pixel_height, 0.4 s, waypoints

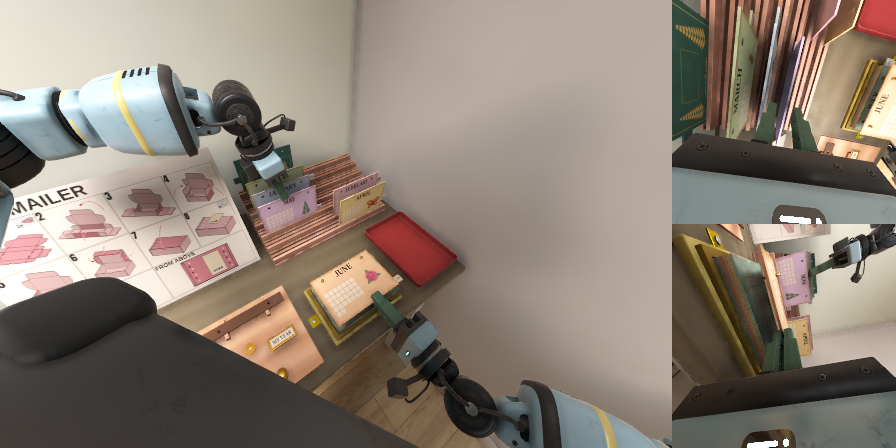R 87 452 206, -57 2 82, -2 -100 1, 3. L -136 348 433, 16 98 15, 56 3 -83, 22. Base. Head 22 47. Camera 515, 0 73 68, 100 0 0

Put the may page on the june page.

R376300054491500494498 L282199141500500500481 B500500500 E499500
